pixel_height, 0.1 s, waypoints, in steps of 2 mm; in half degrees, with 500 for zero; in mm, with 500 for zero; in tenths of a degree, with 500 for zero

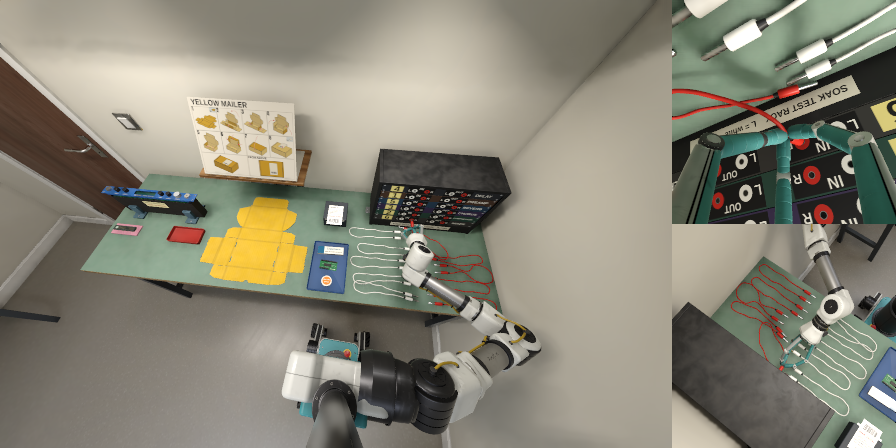R 374 957 531, 23 62 75, -50 -58 64, 0, tips 0 -2 199, 9 6 199, -5 2 200. Base. Camera 1861, 0 86 51, 100 0 0

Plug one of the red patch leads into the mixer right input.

R413228452541494517501t500508498i491495497m512493495 B500500500
